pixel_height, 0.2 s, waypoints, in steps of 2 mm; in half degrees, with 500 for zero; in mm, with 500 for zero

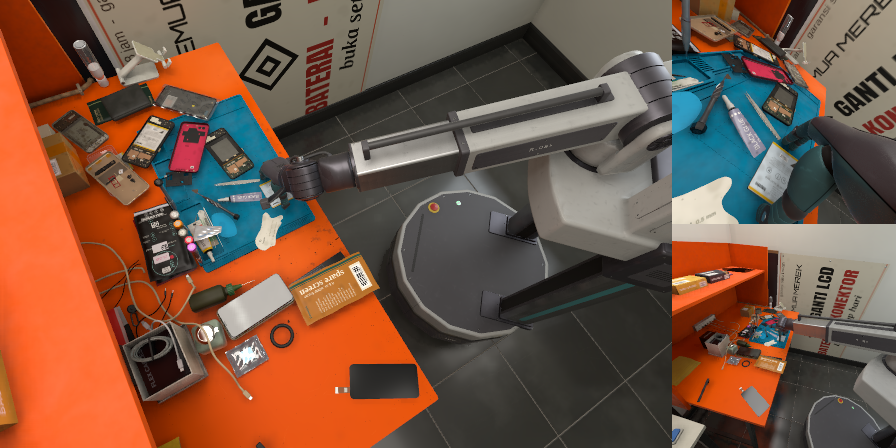R -79 893 478, -3 100 -3, -53 1 85, 84, tips 15 -2 122, 24 97 121, 6 97 123, -8 31 78, -19 32 71. Camera 1670, 8 91 40, 100 -9 0

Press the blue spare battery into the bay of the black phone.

R274189388500500500501t500500500i500500500m500499500r500500500l500500500
